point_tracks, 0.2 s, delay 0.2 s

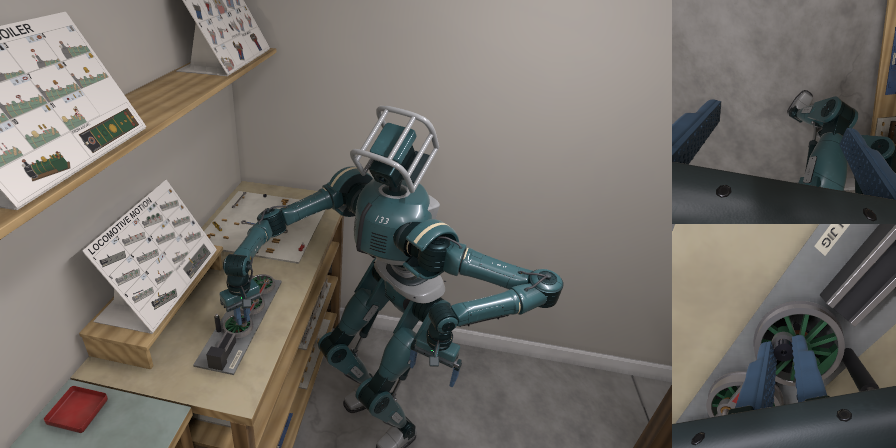R -289 293 1477, -2 84 55, -79 32 -52, 17. L 274 420 1350, -3 84 54, -85 -30 44, 110. Base. Camera 1107, 2 -84 -54
0: (238.4, 288.0, 1.411)
1: (247.1, 315.0, 1.486)
2: (236.4, 320.1, 1.467)
10: (437.4, 341.2, 1.286)
11: (410.5, 361.3, 1.379)
12: (453.3, 381.5, 1.322)
base: (0.000, 0.000, 0.000)

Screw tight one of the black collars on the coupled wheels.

0: (238.5, 287.7, 1.411)
1: (250.2, 315.3, 1.484)
2: (233.6, 319.6, 1.467)
10: (437.4, 341.2, 1.286)
11: (410.5, 361.3, 1.379)
12: (453.4, 381.5, 1.322)
